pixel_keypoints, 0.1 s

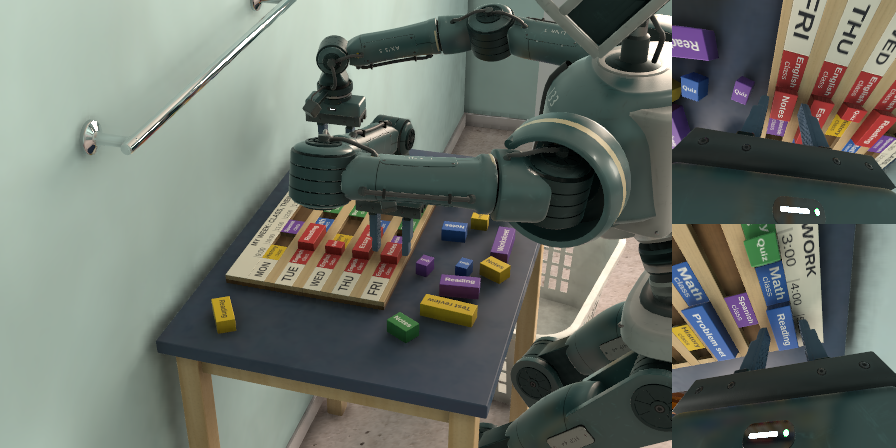R 3 -143 2025, 4 85 53, -95 -14 29, 42. L 95 36 1728, 3 85 52, -95 -14 29, 42. Base. Camera 983, -3 -85 -52

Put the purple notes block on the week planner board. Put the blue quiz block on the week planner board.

R501297493518382493489376493 L556422493539511492574517494
